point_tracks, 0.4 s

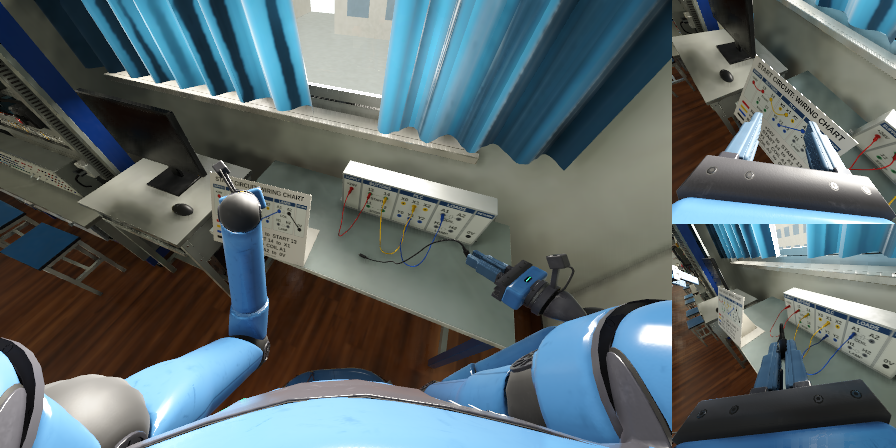R 335 85 560, -51 -43 74, 84 -42 33, 11. L -254 -76 648, -32 -25 92, 92 -31 24, 60. Base. Camera 847, 0 -61 -79
0: (530.2, 290.4, 0.470)
1: (469.7, 261.1, 0.555)
2: (478.0, 255.0, 0.565)
10: (242.1, 202.9, 0.538)
11: (258.5, 191.8, 0.657)
12: (229.5, 199.8, 0.638)
base: (0.000, 0.000, 0.000)

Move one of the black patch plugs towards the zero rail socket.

0: (562.5, 316.9, 0.457)
1: (505.3, 276.6, 0.555)
2: (512.2, 274.4, 0.559)
